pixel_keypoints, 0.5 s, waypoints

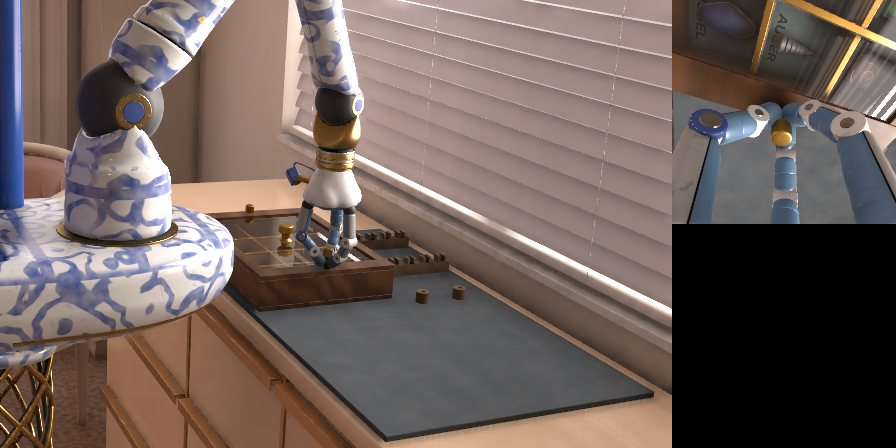R -13 55 1741, -7 96 28, 96 -1 28, 1, tips 0 -11 144, 7 3 144, -6 5 144. Base. Camera 614, 7 -96 -27

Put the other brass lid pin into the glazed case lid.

R496442500480551499500551501t500494501i506503502m495503502 B500500500
